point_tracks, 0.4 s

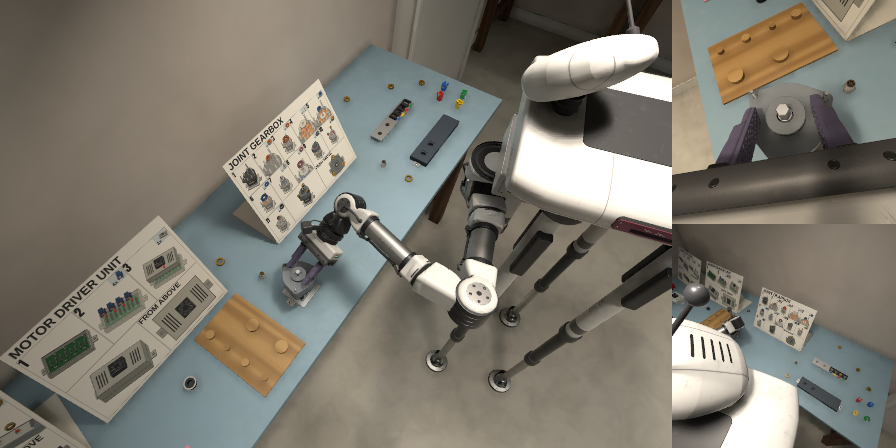R -97 126 1107, -59 76 27, -64 -65 41, 54. Base. Camera 1968, -1 -53 -85
0: (324.8, 236.9, 1.075)
1: (306.7, 281.0, 1.092)
2: (289.6, 261.3, 1.123)
base: (0.000, 0.000, 0.000)

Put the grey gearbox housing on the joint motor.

0: (328.5, 228.9, 1.059)
1: (310.1, 273.8, 1.076)
2: (292.7, 254.1, 1.107)
